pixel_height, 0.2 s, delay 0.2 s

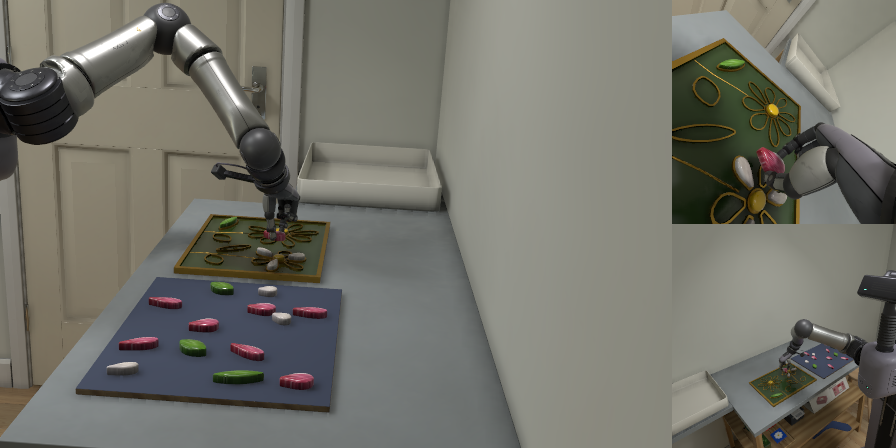R -85 466 1424, 0 100 -1, 42 1 91, 11, tips 13 23 104, 13 57 105, 6 38 52, -8 36 47. Base. Camera 520, 2 30 95, 100 -5 0

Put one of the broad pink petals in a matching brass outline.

R301223043501505499489t501510497i501489497m500500500r500500500 B500500500
